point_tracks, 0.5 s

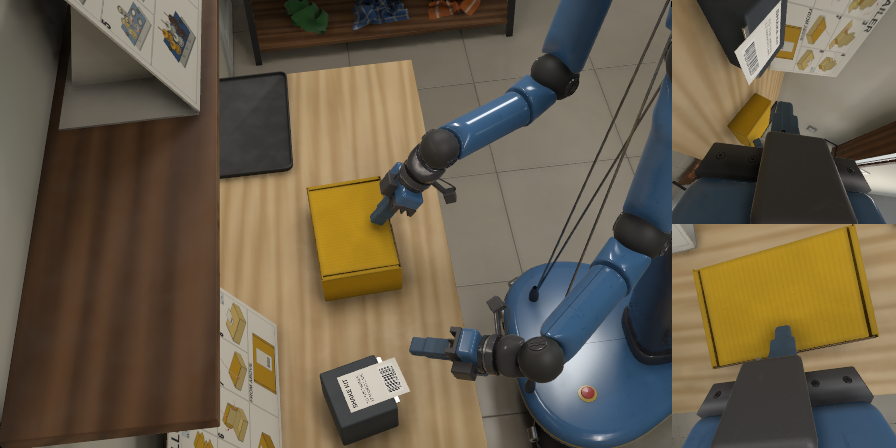R 88 -13 1908, -49 58 65, -9 -78 62, 0. L 145 216 1634, -86 -3 52, -43 -51 -74, 0. Base. Camera 1580, -8 -62 -78
0: (409.3, 180.9, 1.830)
1: (378.5, 220.3, 1.902)
2: (377.3, 212.8, 1.914)
10: (481.2, 352.4, 1.572)
11: (415.3, 343.2, 1.626)
12: (419.5, 347.9, 1.641)
base: (0.000, 0.000, 0.000)

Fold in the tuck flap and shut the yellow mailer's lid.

0: (409.3, 180.9, 1.830)
1: (378.4, 220.3, 1.902)
2: (377.2, 212.8, 1.915)
10: (483.4, 356.1, 1.570)
11: (417.0, 346.5, 1.623)
12: (421.2, 350.7, 1.639)
